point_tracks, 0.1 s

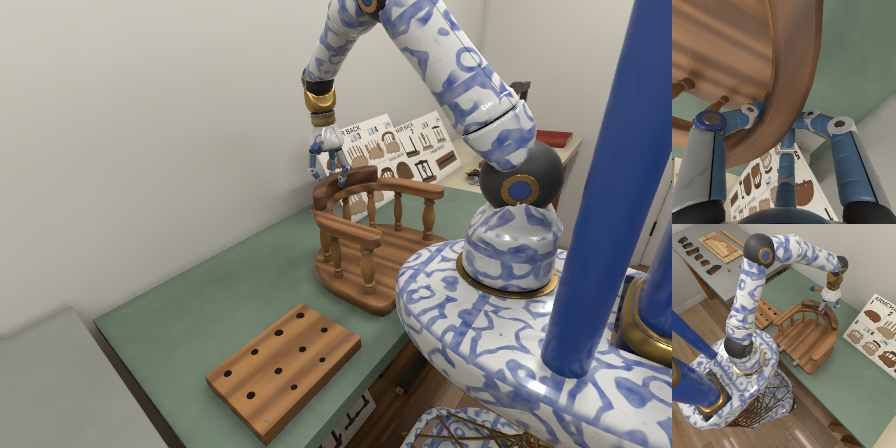R -11 -115 910, 13 87 47, -73 -24 64, 23, tips 0 -31 146, 9 11 142, -8 10 142. Base. Camera 537, -9 -88 -47
0: (324.6, 134.7, 0.854)
1: (336.8, 181.0, 0.897)
2: (325.2, 178.4, 0.924)
3: (0.000, -0.031, 0.146)
4: (0.009, 0.011, 0.142)
5: (-0.008, 0.010, 0.142)
base: (0.000, 0.000, 0.000)

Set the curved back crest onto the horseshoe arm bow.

0: (324.6, 135.6, 0.855)
1: (335.0, 181.4, 0.902)
2: (327.0, 179.6, 0.921)
3: (0.000, -0.032, 0.146)
4: (0.010, 0.011, 0.142)
5: (-0.009, 0.010, 0.142)
